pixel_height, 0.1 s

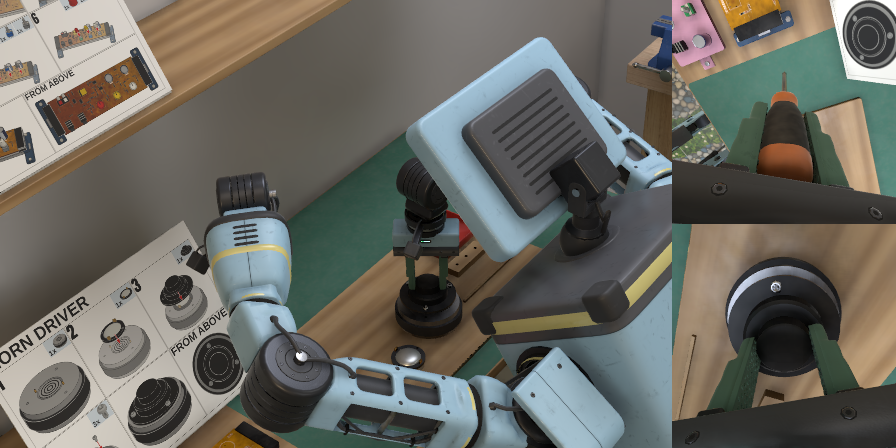R 66 1263 1503, 0 100 0, -100 0 8, 42. L -196 1112 1275, 1 100 -1, -29 2 96, 29. Base. Camera 1360, -4 60 80, 100 7 0

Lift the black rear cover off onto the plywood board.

R426277104500500500490 L261310249500500500471 B500500500
